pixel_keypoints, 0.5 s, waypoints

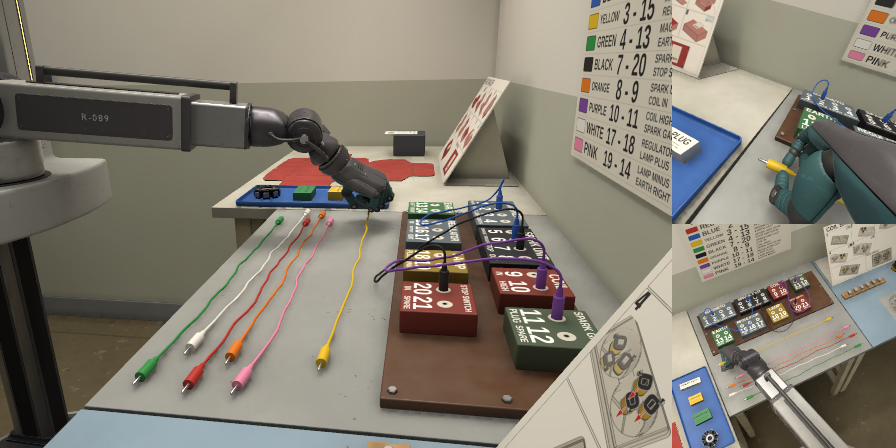R 71 -28 1055, 9 76 64, 99 2 -16, 0, tips 18 37 104, 19 58 104, 7 33 74, -8 28 68, -17 31 59. Base. Camera 314, -2 -95 -30

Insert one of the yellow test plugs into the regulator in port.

R541390493538475470548474470t500502498i501495497m500500499r500501497l500500501 B500500500
